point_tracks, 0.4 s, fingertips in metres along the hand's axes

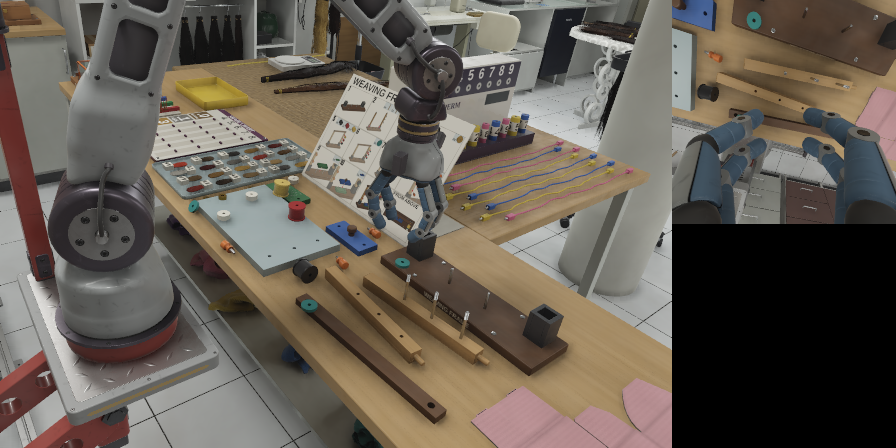R 108 -2 878, -7 86 51, 82 35 -46, 41, tips 18 -29 147, 18 29 147, -18 29 147, -18 -29 147. Base. Camera 648, 8 -86 -51
0: (412.6, 153.3, 0.816)
1: (385.3, 215.2, 0.892)
2: (418.4, 228.4, 0.863)
3 thumb: (0.018, -0.029, 0.147)
4 index: (0.018, 0.029, 0.147)
5 middle: (-0.018, 0.029, 0.147)
6 ring: (-0.018, -0.029, 0.147)
base: (0.000, 0.000, 0.000)

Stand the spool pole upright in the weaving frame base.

0: (420.6, 170.2, 0.835)
1: (399.8, 226.9, 0.920)
2: (419.4, 245.9, 0.873)
